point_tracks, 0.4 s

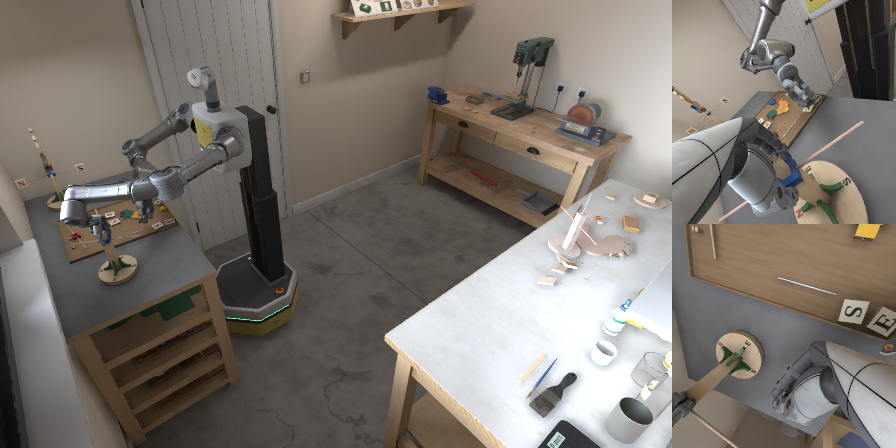R -888 -20 1817, 28 65 -71, -8 75 65, 0, tips 18 45 133, 26 56 135, 7 53 135, -11 45 65. L -960 62 1651, 1 81 59, 23 57 -78, 36, tips 15 -26 134, 26 -78 136, 7 -78 135, -11 -47 60. Base. Camera 2081, 0 -81 -59
0: (142.3, 202.7, 1.902)
1: (140.2, 217.0, 1.810)
2: (141.3, 220.4, 1.823)
3: (0.018, 0.045, 0.133)
4: (0.026, 0.056, 0.135)
5: (0.007, 0.053, 0.135)
6: (-0.011, 0.045, 0.065)
10: (93.2, 214.2, 1.580)
11: (102.3, 242.0, 1.629)
12: (105.3, 233.9, 1.673)
13: (0.015, -0.026, 0.134)
14: (0.026, -0.078, 0.136)
15: (0.007, -0.078, 0.135)
16: (-0.011, -0.047, 0.060)
base: (0.000, 0.000, 0.000)

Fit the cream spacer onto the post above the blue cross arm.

0: (142.3, 202.7, 1.902)
1: (140.3, 217.0, 1.810)
2: (141.3, 220.3, 1.823)
3: (0.018, 0.047, 0.133)
4: (0.025, 0.054, 0.135)
10: (93.2, 214.1, 1.580)
11: (102.1, 242.4, 1.626)
12: (105.5, 233.2, 1.676)
13: (0.014, -0.021, 0.134)
14: (0.026, -0.080, 0.136)
15: (0.007, -0.080, 0.135)
16: (-0.010, -0.043, 0.071)
